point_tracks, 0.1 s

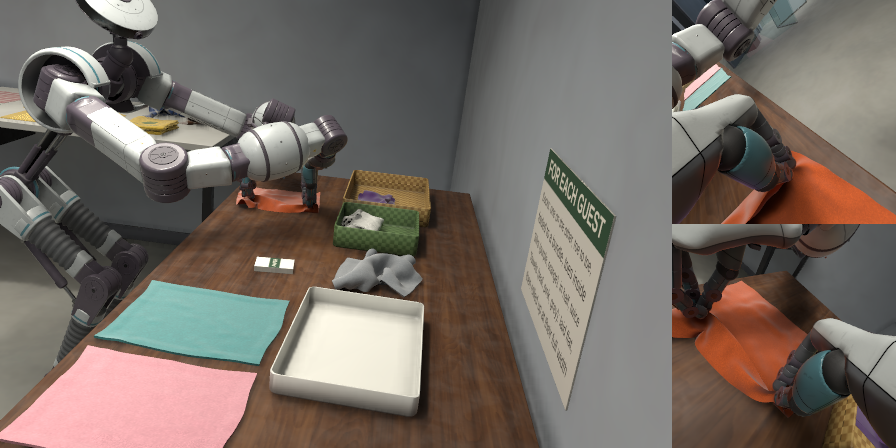R -81 -72 1880, -9 94 33, -17 -34 93, 0, tips 21 49 154, 30 64 155, 6 61 155. L -266 -98 1897, -10 94 33, 44 -25 86, 0, tips 20 -50 153, 30 -60 154, 5 -60 154. Base. Camera 1402, 9 -94 -33
0: (311.1, 159.7, 1.841)
1: (308.4, 199.9, 1.870)
2: (307.5, 197.9, 1.889)
3: (0.021, 0.049, 0.154)
4: (0.030, 0.064, 0.155)
5: (0.006, 0.061, 0.155)
10: (248.8, 151.7, 1.858)
11: (248.6, 189.9, 1.906)
12: (244.9, 191.3, 1.889)
13: (0.020, -0.050, 0.153)
14: (0.030, -0.060, 0.154)
15: (0.005, -0.060, 0.154)
base: (0.000, 0.000, 0.000)

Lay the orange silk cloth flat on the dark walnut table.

0: (311.3, 161.1, 1.846)
1: (308.6, 201.1, 1.876)
2: (307.7, 199.0, 1.895)
3: (0.023, 0.065, 0.148)
4: (0.029, 0.052, 0.150)
5: (0.007, 0.056, 0.152)
10: (248.9, 152.9, 1.865)
11: (248.8, 191.0, 1.912)
12: (245.0, 192.4, 1.895)
13: (0.023, -0.066, 0.148)
14: (0.029, -0.051, 0.151)
15: (0.006, -0.055, 0.152)
